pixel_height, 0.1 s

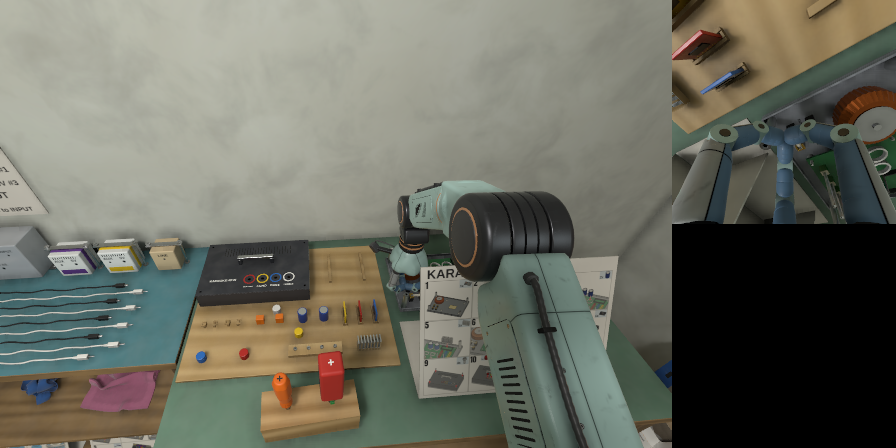R 182 702 546, 1 100 -6, 81 3 58, 0, tips 0 -8 132, 8 4 132, -5 5 132. Base. Camera 762, 0 66 75, 100 0 0

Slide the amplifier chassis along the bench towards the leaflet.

R402290046500500500500t500502499i497500498m502498499 B500500500
